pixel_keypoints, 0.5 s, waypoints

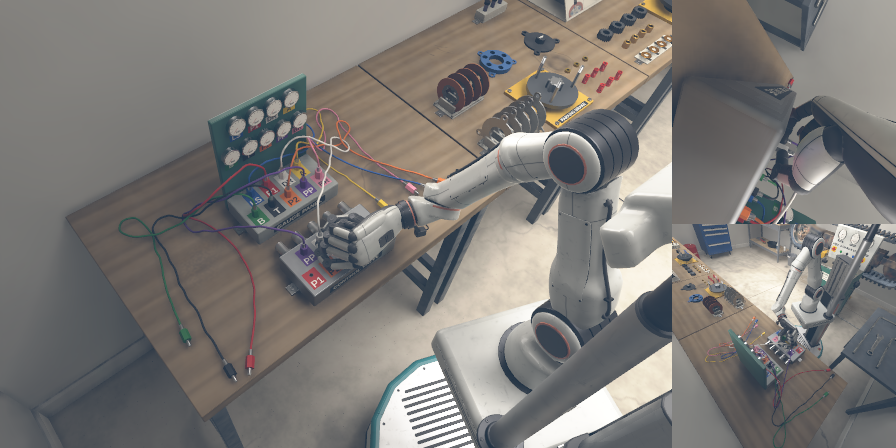R -44 27 1181, -92 -16 37, -34 79 -51, 1, tips 26 50 154, 33 81 158, 9 64 89, -15 61 79, -31 59 72. Base. Camera 1059, 5 -57 -82

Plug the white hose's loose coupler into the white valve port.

R530531503482513501479521504t503522488i498476483m500501499r500500499l501501500 B500500500
